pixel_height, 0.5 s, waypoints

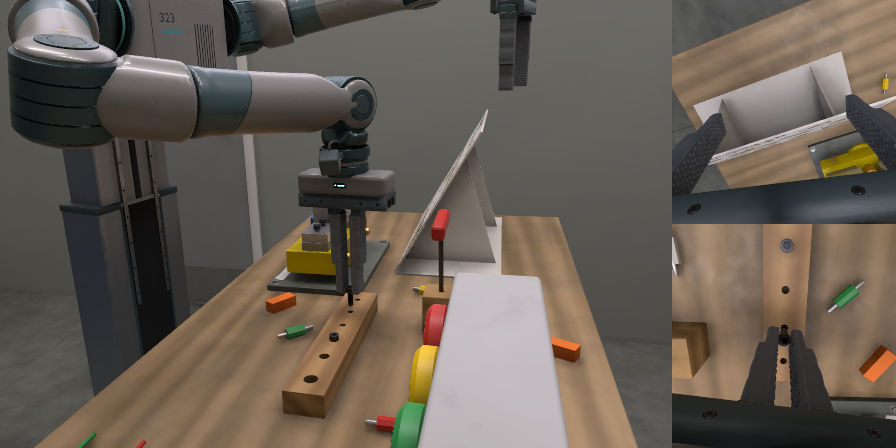R 8 312 776, 0 100 0, -92 0 38, 12. L 328 48 1087, 0 100 0, -46 0 -89, 128. Base. Camera 387, -1 27 96, 100 4 0

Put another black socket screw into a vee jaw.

R362198192500498500488 L513081338500500500500 B500500500
